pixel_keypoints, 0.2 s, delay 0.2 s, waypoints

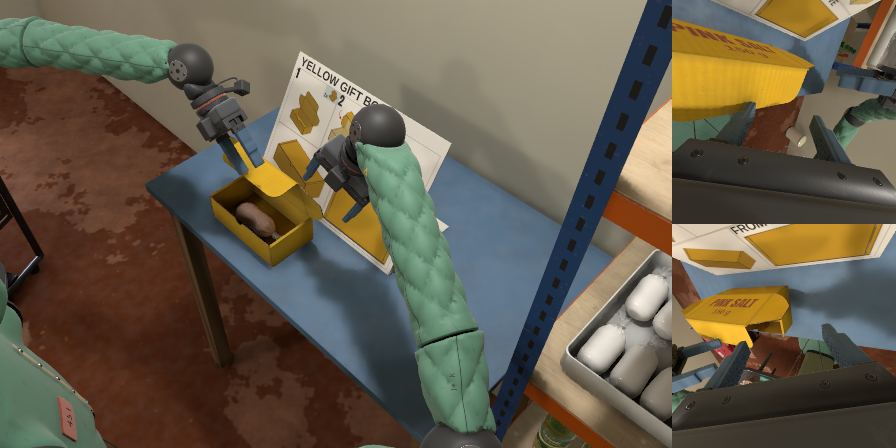R -13 -53 1173, -38 44 82, 69 72 -7, 96. L -167 -115 1221, 50 84 18, 48 -9 -87, 72. Base. Camera 1042, -1 -67 -75

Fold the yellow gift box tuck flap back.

R526384512468410494522466515 L379349517420424516402435519 B500500500
